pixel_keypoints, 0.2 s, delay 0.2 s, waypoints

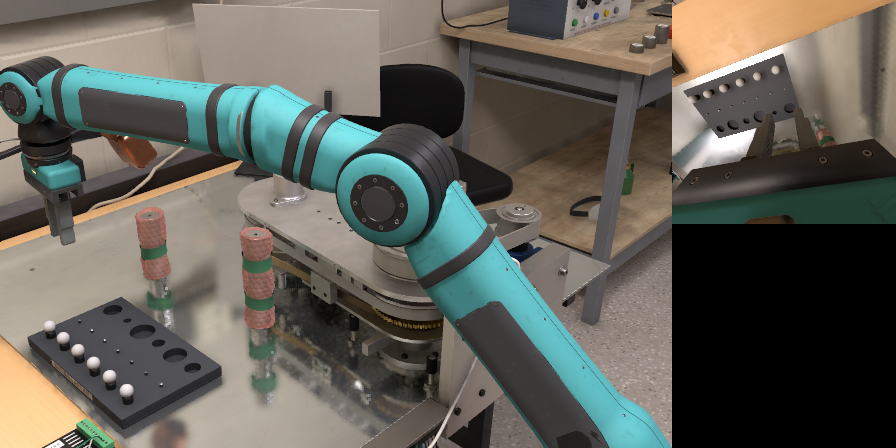R -420 12 1199, 1 89 45, -64 -34 69, 28. Base. Camera 730, 0 -90 -45

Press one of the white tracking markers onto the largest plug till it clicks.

R195504508214616509203598506 B501501500
